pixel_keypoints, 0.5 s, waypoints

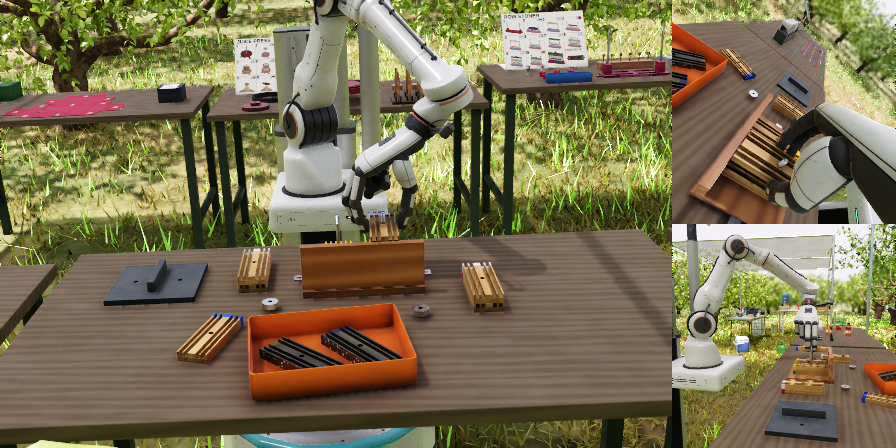R 95 -7 1606, 5 94 34, -100 4 2, 50, tips 21 31 177, 33 102 178, 9 102 178, -14 61 79, -31 59 72. Base. Camera 667, -5 -94 -34

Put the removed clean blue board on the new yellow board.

R544418502559502503532503502t501523495i499488498m500488497r500500500l501500500 B500500500
